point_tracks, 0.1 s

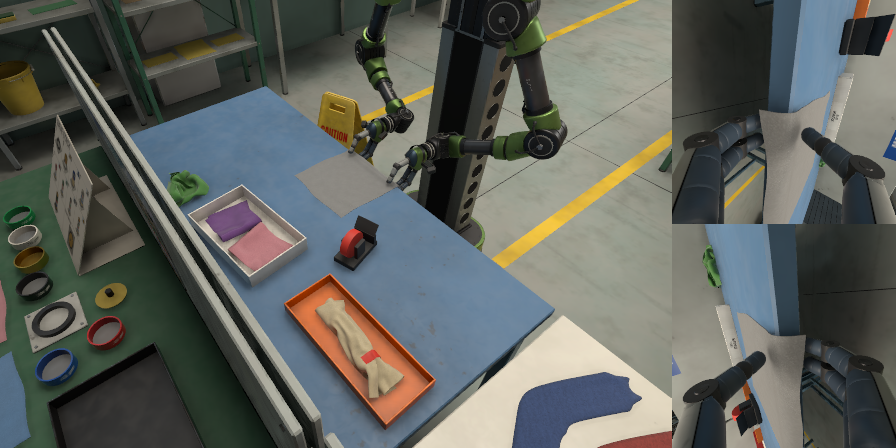R 71 -259 1563, -68 73 2, 43 38 82, 40, tips 0 -29 145, 12 28 147, -12 29 147. L 195 -139 1442, -68 74 1, -42 -38 -82, 39, tips 0 28 145, 12 -29 146, -12 -29 146. Base. Camera 944, -3 -69 -72
0: (376.2, 129.2, 1.561)
1: (351.0, 148.9, 1.539)
2: (357.3, 157.2, 1.588)
3: (0.000, -0.029, 0.145)
4: (0.012, 0.028, 0.147)
5: (-0.012, 0.029, 0.147)
10: (416.0, 156.5, 1.441)
11: (389.3, 178.4, 1.417)
12: (394.8, 186.3, 1.466)
13: (0.000, 0.028, 0.145)
14: (0.012, -0.029, 0.146)
15: (-0.012, -0.029, 0.146)
base: (0.000, 0.000, 0.000)

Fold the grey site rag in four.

0: (376.8, 128.5, 1.561)
1: (352.1, 148.9, 1.543)
2: (357.3, 155.8, 1.584)
3: (0.000, -0.024, 0.145)
4: (0.012, 0.023, 0.147)
5: (-0.012, 0.024, 0.147)
10: (416.6, 155.5, 1.440)
11: (390.3, 177.8, 1.419)
12: (395.1, 184.9, 1.463)
13: (0.000, 0.024, 0.146)
14: (0.012, -0.024, 0.146)
15: (-0.012, -0.024, 0.146)
